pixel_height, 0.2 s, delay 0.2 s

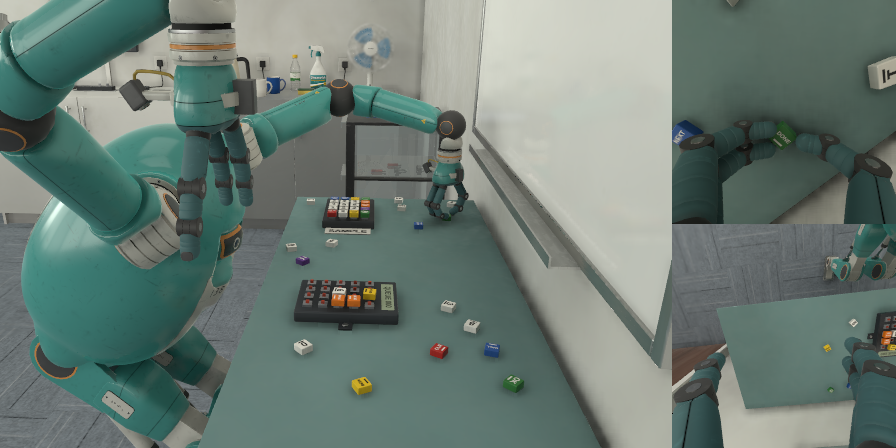R -119 195 553, 0 100 0, 12 0 99, 126, tips 0 -75 146, 12 74 147, -12 74 147. L 285 503 1419, 3 100 0, 81 -2 58, 19, tips 0 20 130, 12 -15 131, -12 -16 131. Base. Camera 512, 0 35 94, 100 0 0

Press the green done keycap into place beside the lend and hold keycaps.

R215214317t500500500i500500500m500500500 L446216008500500500484t500489493i500509495m500509495 B500500500
